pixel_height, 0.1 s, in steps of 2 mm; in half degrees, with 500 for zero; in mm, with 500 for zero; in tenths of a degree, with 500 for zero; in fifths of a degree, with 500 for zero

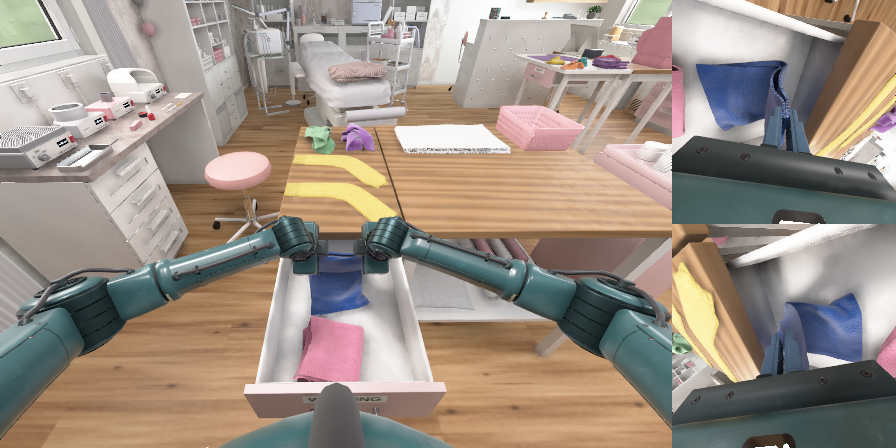R 75 498 470, -10 82 57, 1 57 -82, 5. L -50 495 464, 14 82 56, -1 -56 83, 8. Base. Head 0 40. Camera 1281, 0 64 77, 100 0 0

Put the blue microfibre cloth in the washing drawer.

R364261384497499500495 L315263385498500500499 B500500500
